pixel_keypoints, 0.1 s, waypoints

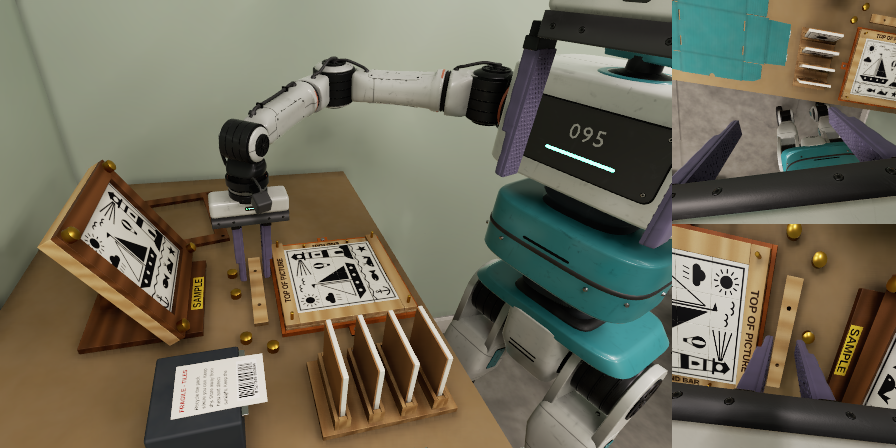R -154 89 751, -5 84 54, -96 12 -27, 32. L 212 -29 353, -5 84 53, -52 -48 71, 128. Base. Camera 1391, 5 -84 -53

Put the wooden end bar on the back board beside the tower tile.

R416504518433578516406585517 B500500500
